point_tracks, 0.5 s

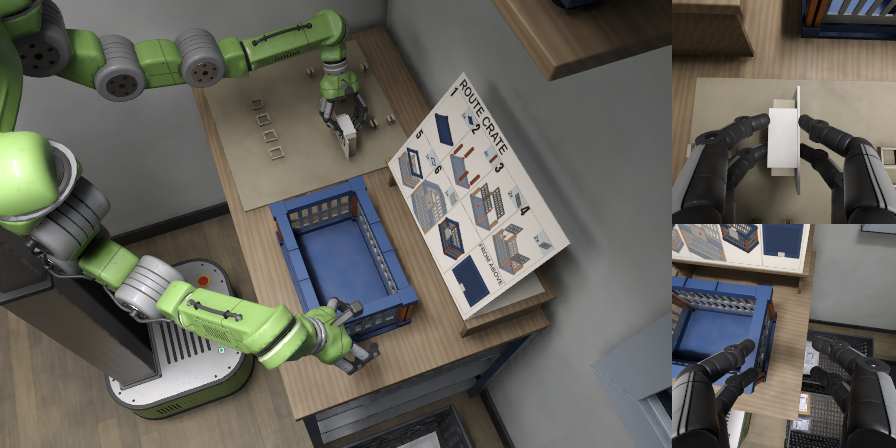R 34 202 1043, 48 16 86, 49 76 -41, 61, tips 18 -39 147, 18 38 146, -18 38 146, -18 -38 146. L 26 -252 1469, 16 79 60, -94 30 -15, 27, tips 18 21 146, 18 -22 146, -18 -22 146, -18 22 146. Base. Camera 1268, -2 -47 -88
0: (320.6, 334.6, 0.939)
1: (342.7, 315.4, 1.059)
2: (365.2, 352.7, 1.026)
3: (0.018, -0.039, 0.147)
4: (0.018, 0.038, 0.146)
5: (-0.018, 0.038, 0.146)
6: (-0.018, -0.038, 0.146)
10: (337.7, 81.4, 1.397)
11: (336.3, 127.6, 1.465)
12: (353.6, 122.5, 1.472)
13: (0.018, 0.021, 0.146)
14: (0.018, -0.022, 0.146)
15: (-0.018, -0.022, 0.146)
16: (-0.018, 0.022, 0.146)
base: (0.000, 0.000, 0.000)

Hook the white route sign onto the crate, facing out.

0: (320.6, 334.5, 0.939)
1: (342.7, 315.4, 1.059)
2: (365.1, 352.6, 1.026)
3: (0.018, -0.039, 0.146)
6: (-0.018, -0.039, 0.146)
10: (330.6, 69.7, 1.291)
11: (332.5, 119.2, 1.361)
12: (345.2, 115.5, 1.365)
13: (0.018, 0.005, 0.140)
14: (0.018, 0.001, 0.137)
15: (-0.018, 0.000, 0.137)
16: (-0.018, 0.000, 0.138)
